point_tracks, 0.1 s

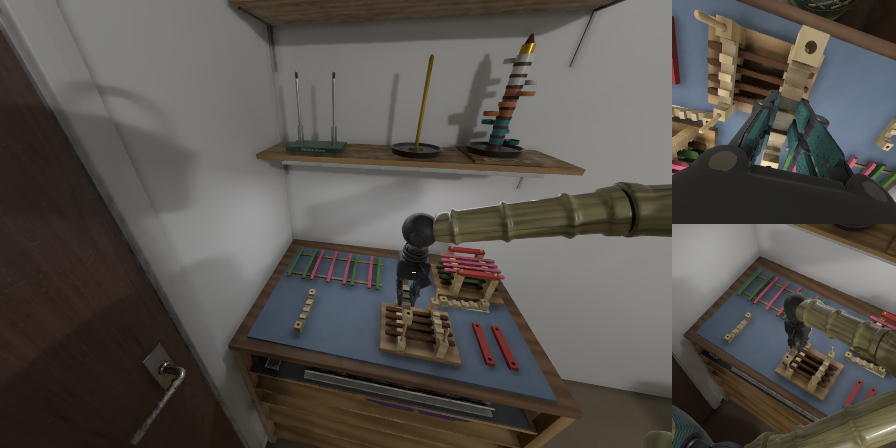R 210 213 670, 1 86 51, -98 -10 18, 22. Base. Camera 694, 0 -86 -51
0: (411.7, 263.5, 0.609)
1: (412.2, 295.4, 0.667)
2: (397.9, 293.2, 0.674)
base: (0.000, 0.000, 0.000)

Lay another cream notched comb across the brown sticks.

0: (410.8, 268.0, 0.617)
1: (410.7, 298.9, 0.675)
2: (397.8, 296.9, 0.682)
